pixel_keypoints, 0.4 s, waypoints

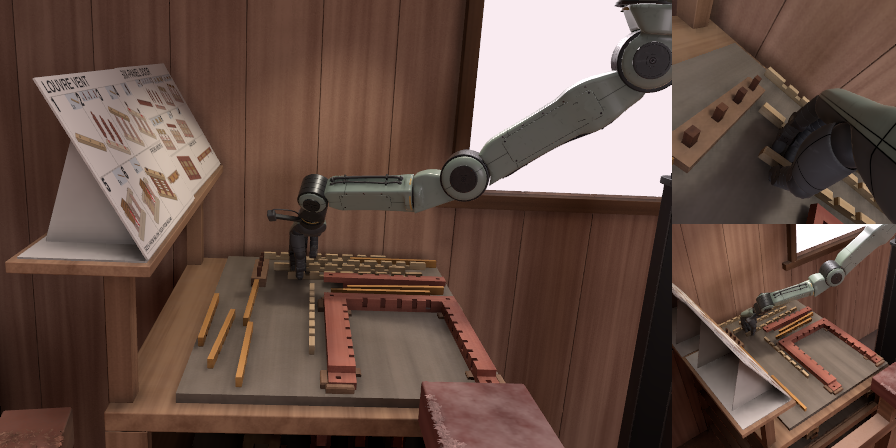R -94 118 1688, -5 96 26, -13 -26 96, 16, tips 19 39 149, 31 74 150, 8 74 150, -13 48 79. Base. Camera 592, 5 -97 -26

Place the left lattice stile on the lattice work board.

R465441484464513487463509483t500500500i500500500m500500500r500500500 B500500500
